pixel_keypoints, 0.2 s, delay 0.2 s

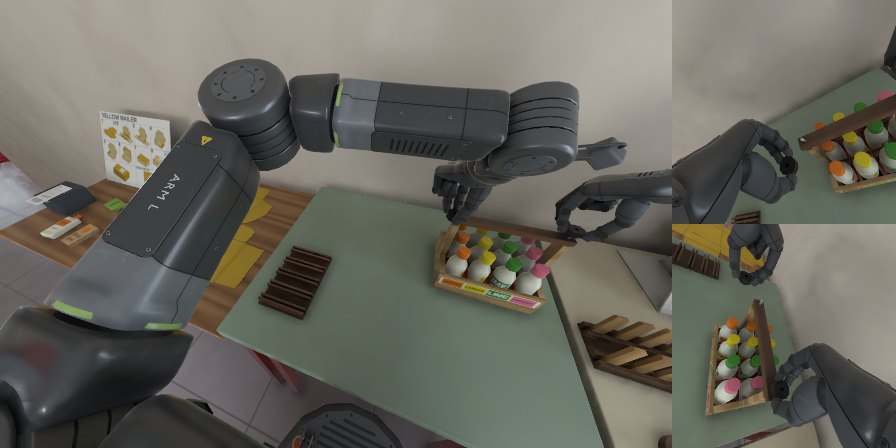R 460 10 427, 2 72 69, -57 -56 61, 21, tips 14 28 124, 24 64 126, 6 64 126, -10 43 56, -22 42 51. L 233 -22 440, 1 73 69, -14 68 -72, 20, tips 15 -28 124, 24 -64 126, 5 -63 125, -10 -43 56, -22 -41 51. Base. Camera 513, -2 -72 -69

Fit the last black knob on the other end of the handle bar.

R794424500747513511731500490t502511497i499494498m500495498r500500500l500500500 L653387581629474582626463554t501489497i499506498m501505499r500500499l501501501 B500500500
